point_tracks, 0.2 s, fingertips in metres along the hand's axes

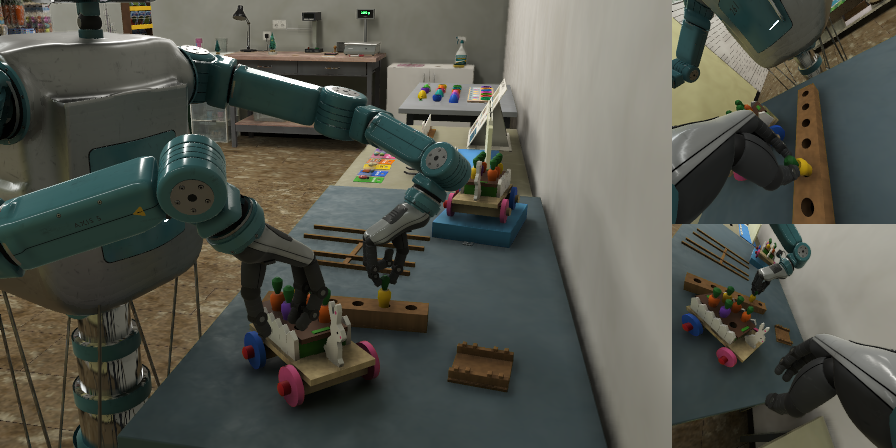R -64 115 787, 0 95 33, 81 -19 55, 30, tips 15 25 124, 24 69 125, 6 69 125. L 85 96 1172, 0 95 32, 93 -12 35, 5, tips 15 -31 124, 16 -58 125, 6 -44 68. Base. Camera 1403, 0 -95 -32
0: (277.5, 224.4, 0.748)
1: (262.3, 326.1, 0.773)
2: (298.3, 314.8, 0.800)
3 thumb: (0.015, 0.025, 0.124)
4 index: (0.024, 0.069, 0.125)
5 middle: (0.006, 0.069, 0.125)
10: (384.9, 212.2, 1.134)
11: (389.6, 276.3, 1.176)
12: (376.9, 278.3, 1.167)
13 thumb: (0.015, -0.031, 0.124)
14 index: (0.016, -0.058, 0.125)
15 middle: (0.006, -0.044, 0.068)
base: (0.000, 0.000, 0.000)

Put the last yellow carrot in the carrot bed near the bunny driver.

0: (277.6, 224.4, 0.748)
1: (262.2, 326.2, 0.773)
2: (298.4, 314.7, 0.800)
3 thumb: (0.016, 0.024, 0.125)
10: (384.9, 211.2, 1.133)
11: (388.4, 275.4, 1.175)
12: (378.2, 277.1, 1.168)
13 thumb: (0.016, -0.041, 0.121)
14 index: (0.017, -0.050, 0.122)
15 middle: (0.006, -0.044, 0.065)
